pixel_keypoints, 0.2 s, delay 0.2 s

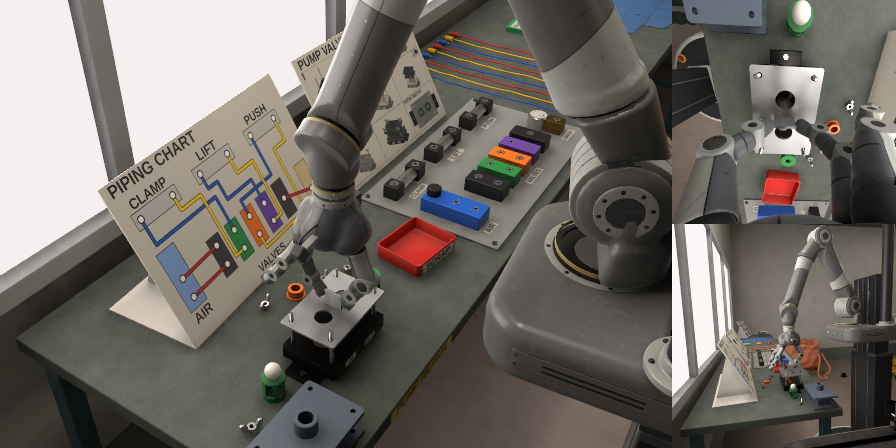R -3 103 1155, 0 80 60, -83 -34 45, 28, tips 0 -26 176, 30 105 172, 0 25 178, -30 106 171. Camera 1671, 0 -80 -60

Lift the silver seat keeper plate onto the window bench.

R487475470497576474479564469t500506498i500503498m500490497r500494504
